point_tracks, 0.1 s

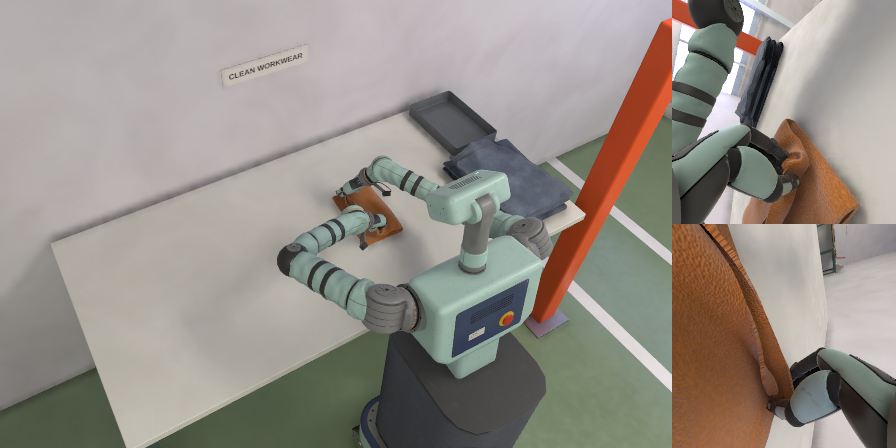R 36 -107 2132, -21 20 96, -92 30 -26, 5, tips 14 32 103, 17 50 105, 3 50 105. L 131 17 2021, -10 33 94, -88 40 -23, 3, tips 13 -32 103, 18 -49 105, 4 -48 105. Base. Camera 1554, 3 -66 -75
0: (353.3, 183.8, 2.017)
1: (348.5, 191.8, 2.135)
2: (342.0, 193.8, 2.128)
3: (0.014, 0.032, 0.103)
4: (0.017, 0.050, 0.105)
5: (0.003, 0.050, 0.105)
10: (379.8, 216.1, 1.908)
11: (370.8, 229.5, 2.018)
12: (376.7, 226.7, 2.023)
13: (0.013, -0.032, 0.103)
14: (0.018, -0.049, 0.105)
15: (0.004, -0.048, 0.105)
base: (0.000, 0.000, 0.000)

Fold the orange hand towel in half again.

0: (352.7, 183.9, 2.016)
1: (347.3, 192.1, 2.134)
2: (342.2, 193.7, 2.129)
3: (0.013, 0.037, 0.102)
4: (0.017, 0.045, 0.103)
5: (0.003, 0.048, 0.104)
10: (379.9, 216.0, 1.908)
11: (370.9, 229.3, 2.018)
12: (376.1, 226.9, 2.023)
13: (0.014, -0.038, 0.102)
14: (0.018, -0.044, 0.103)
15: (0.004, -0.045, 0.103)
